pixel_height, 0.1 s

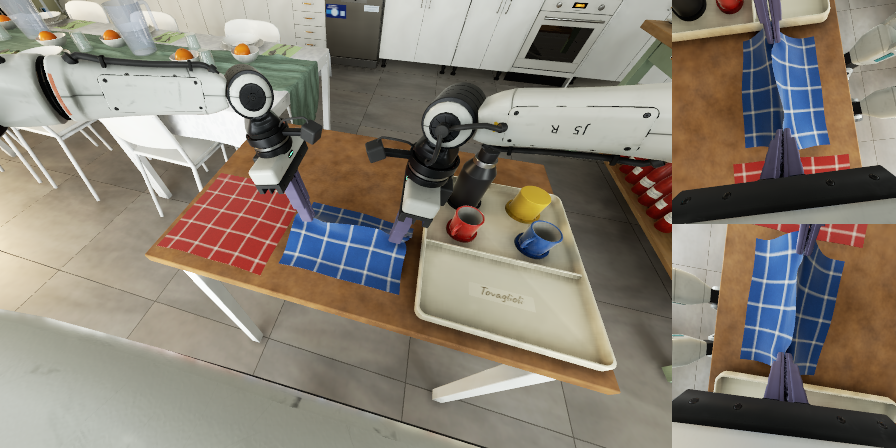R 123 418 302, -8 100 3, 26 0 97, 2. L -62 417 357, 25 97 -6, -25 0 -97, 2. Base. Head 14 52. Camera 483, 0 78 62, 100 0 0

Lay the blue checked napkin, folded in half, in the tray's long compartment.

R400222106500500500502 L305200107500500500498 B500500500
